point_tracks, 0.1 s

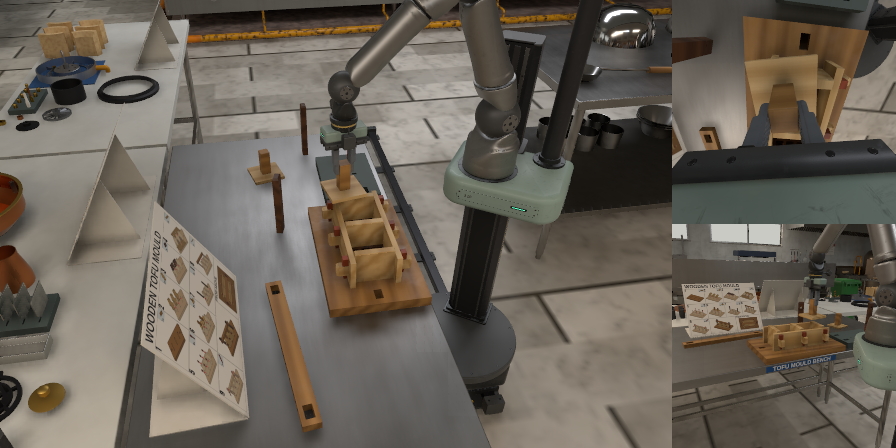R 20 -148 1432, 0 79 61, 94 -21 27, 30. Base. Camera 969, -1 -79 -61
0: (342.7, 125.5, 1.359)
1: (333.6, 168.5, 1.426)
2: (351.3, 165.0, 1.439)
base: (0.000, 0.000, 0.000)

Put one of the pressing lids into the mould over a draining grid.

0: (355.0, 133.2, 1.337)
1: (350.3, 175.2, 1.408)
2: (357.8, 174.2, 1.411)
